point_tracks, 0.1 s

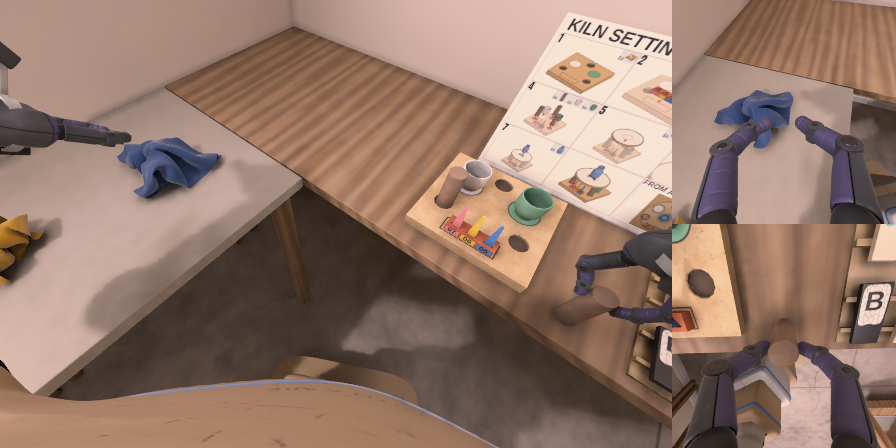R 382 108 405, 0 57 82, 72 58 -39, 29, tips 0 -23 146, 0 22 146. L -357 -143 445, 26 -20 95, 94 29 -20, 25, tips 0 21 146, 0 -21 146. Base. Camera 478, 0 -56 -83
0: (687.2, 260.1, 0.306)
1: (583.0, 287.0, 0.414)
2: (620.0, 310.1, 0.395)
3: (0.000, -0.023, 0.146)
4: (0.000, 0.022, 0.146)
10: (5.2, 121.9, 0.332)
11: (120.3, 136.1, 0.441)
12: (98.0, 129.5, 0.450)
13: (0.000, 0.021, 0.146)
14: (0.000, -0.021, 0.146)
base: (0.000, 0.000, 0.000)

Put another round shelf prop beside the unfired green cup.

0: (701.6, 251.5, 0.293)
1: (595.9, 284.9, 0.399)
2: (622.7, 301.3, 0.386)
3: (0.000, -0.015, 0.143)
4: (0.000, 0.009, 0.142)
10: (5.1, 121.9, 0.332)
11: (120.3, 136.1, 0.441)
12: (97.9, 129.5, 0.450)
